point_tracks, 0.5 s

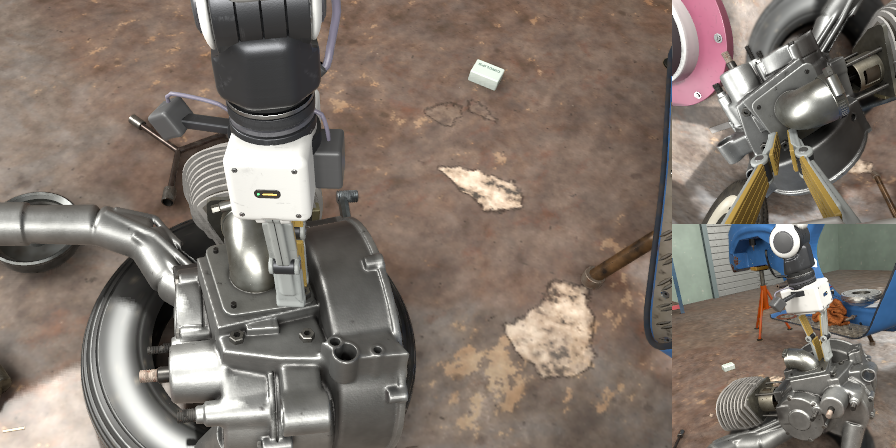R -40 52 631, 3 72 69, 8 -69 72, 13. Camera 871, 10 -60 -79
0: (279.3, 179.4, 0.548)
1: (288.7, 293.5, 0.619)
2: (293.2, 266.2, 0.643)

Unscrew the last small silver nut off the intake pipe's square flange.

0: (290.5, 185.1, 0.542)
1: (303.6, 293.8, 0.618)
2: (285.3, 276.2, 0.633)
